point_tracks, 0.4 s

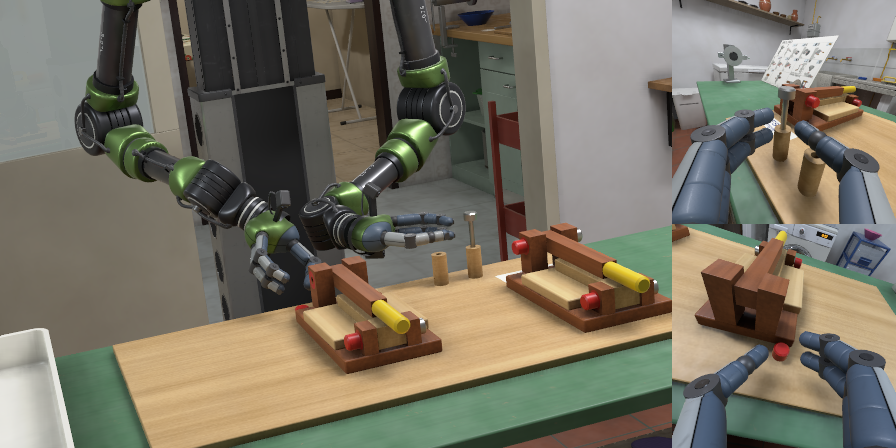R -65 88 1738, 35 63 -69, -86 -7 -50, 31, tips 0 -25 146, 12 24 146, -12 24 147. L 172 13 1814, 95 -2 -32, -30 28 -91, 21, tips 0 19 145, 12 -19 147, -12 -18 147. Base. Camera 586, -12 -96 -26
0: (269.1, 230.4, 1.820)
1: (307.5, 280.5, 1.751)
2: (278.4, 278.9, 1.725)
3: (0.000, -0.025, 0.146)
4: (0.012, 0.024, 0.146)
5: (-0.012, 0.024, 0.147)
10: (369.9, 232.5, 1.852)
11: (438.2, 234.5, 1.796)
12: (443.5, 227.4, 1.833)
13: (0.000, 0.019, 0.145)
14: (0.012, -0.019, 0.147)
15: (-0.012, -0.018, 0.147)
base: (0.000, 0.000, 0.000)

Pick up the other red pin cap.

0: (272.1, 240.2, 1.814)
1: (310.7, 290.8, 1.744)
2: (281.7, 289.4, 1.718)
10: (380.2, 233.7, 1.846)
11: (449.0, 235.5, 1.789)
12: (454.1, 228.2, 1.826)
